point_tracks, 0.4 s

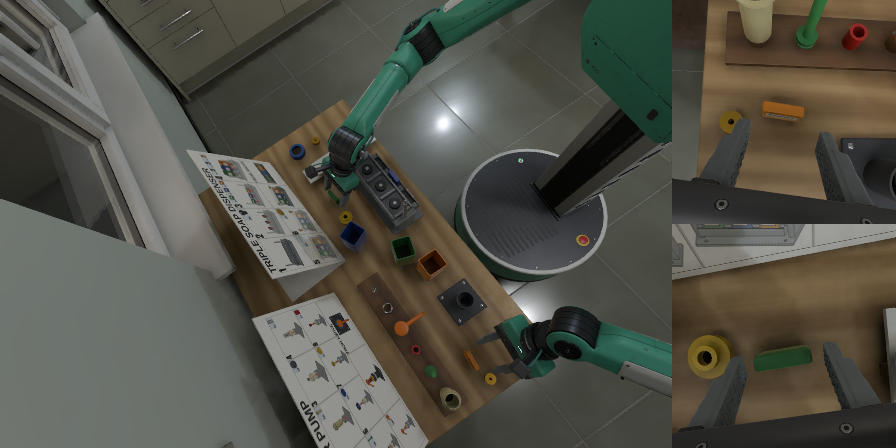R -3 -86 1012, -13 51 85, -59 -73 35, 64. L 348 294 765, -32 49 81, -41 -84 35, 55. Camera 958, -17 -31 -94
0: (340.1, 167.6, 0.910)
1: (342.6, 204.0, 0.997)
2: (325.9, 184.3, 1.026)
10: (532.2, 342.6, 0.668)
11: (480.8, 337.9, 0.778)
12: (499.8, 370.4, 0.752)

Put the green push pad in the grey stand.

0: (339.9, 167.5, 0.910)
1: (338.5, 199.1, 1.004)
2: (329.6, 188.8, 1.019)
10: (532.2, 342.5, 0.668)
11: (480.7, 337.9, 0.778)
12: (499.7, 370.4, 0.752)
